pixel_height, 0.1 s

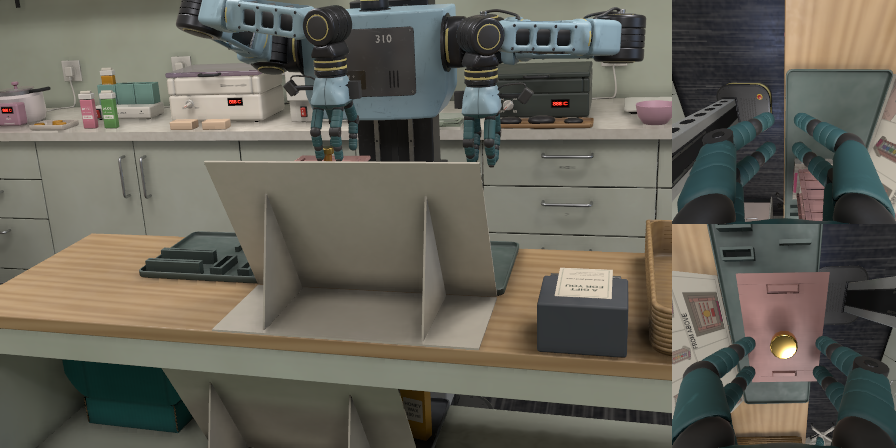R -23 343 1553, 0 100 0, 32 0 95, 62, tips 19 -37 131, 19 41 131, -19 41 131, -19 -41 131. L 245 380 1561, 0 100 0, -31 0 -95, 19, tips 19 18 131, 19 -18 131, -19 -17 131, -19 17 131. Base. Camera 555, -2 30 95, 100 7 0

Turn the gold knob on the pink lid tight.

R336147213500500500481t500508500i500489500m500488500r500511500 L482156176500500500501t500500500i500500500m500500500r500500500 B500500500
